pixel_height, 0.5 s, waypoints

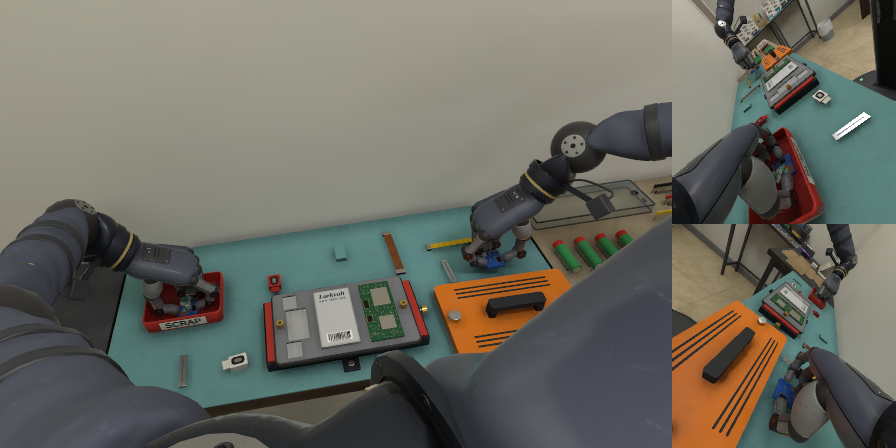R 218 590 572, 0 100 0, -99 0 -16, 14, tips 18 26 107, 18 66 108, 6 44 64, -10 42 57, -22 41 51. L -274 605 511, 5 100 1, -99 5 -16, 15, tips 18 -26 107, 17 -66 108, 6 -45 62, -10 -43 56, -22 -42 51. Base. Camera 608, -4 65 76, 100 6 0

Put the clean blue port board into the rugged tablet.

R440268048500500500486t501510496i501490496m500500500r500500500l500500500 L189310003500500500485t500490496i502511495m500500500r500500500l501501500 B500500500
